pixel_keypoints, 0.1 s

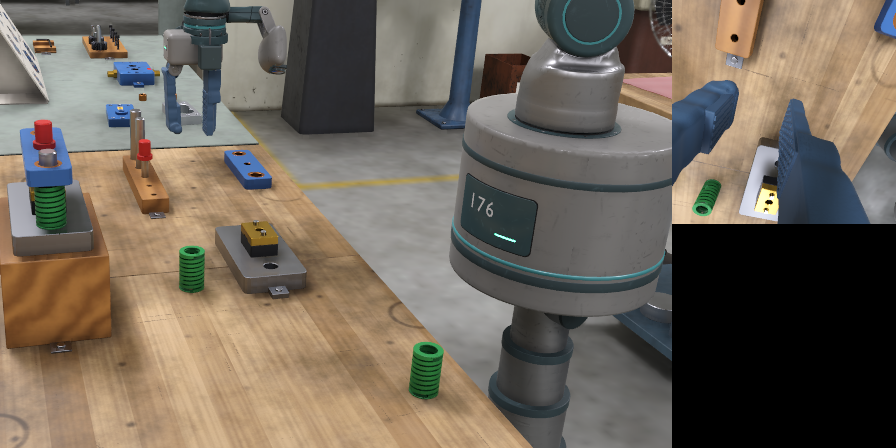R -207 -154 1419, -6 93 37, 94 -8 34, 37. Base. Camera 561, 7 -92 -38

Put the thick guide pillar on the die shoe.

R352221528333333528368331528 B500500500
